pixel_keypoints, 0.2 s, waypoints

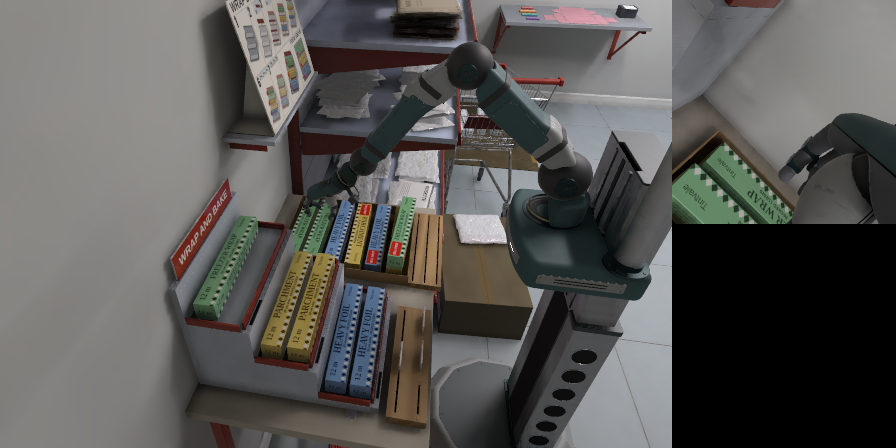R -48 -27 1362, -4 71 71, -98 -17 11, 32, tips 15 14 124, 15 79 126, 7 44 74. Base. Camera 1845, -1 -78 -62

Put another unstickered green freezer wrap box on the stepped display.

R479434542489478541475476541t500501500i500500500m500500499 B500500500
